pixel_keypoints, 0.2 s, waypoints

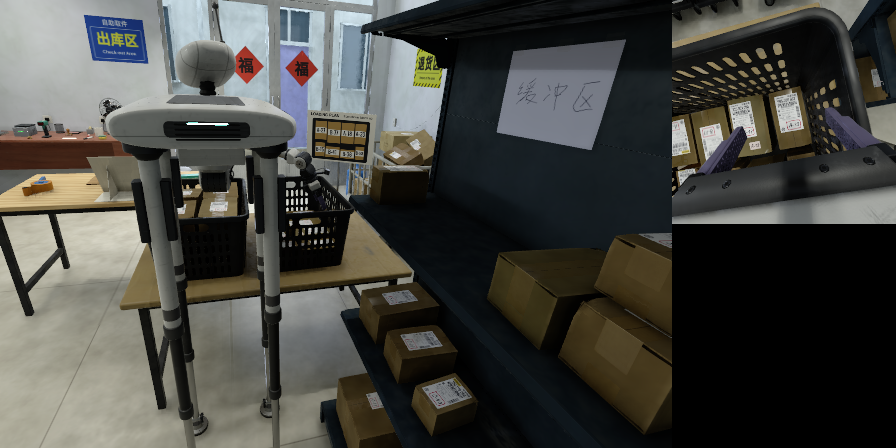R -74 -103 1672, 33 81 48, 30 39 -87, 110. Base. Camera 901, 5 -92 -39

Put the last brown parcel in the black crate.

R475423492480450492487463491 B500500500
